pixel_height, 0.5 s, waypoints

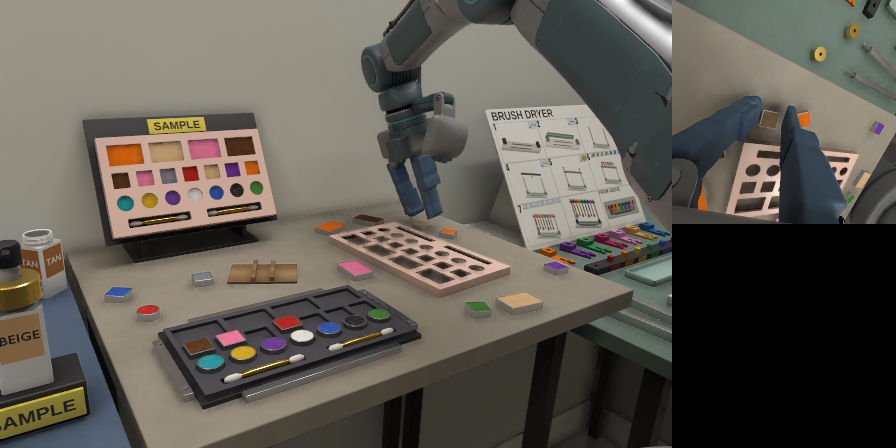R 168 256 886, 32 94 -9, 58 -27 -77, 29. Base. Camera 291, 1 31 95, 100 -2 0

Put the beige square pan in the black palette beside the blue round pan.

R430216022500500501500 B500500500
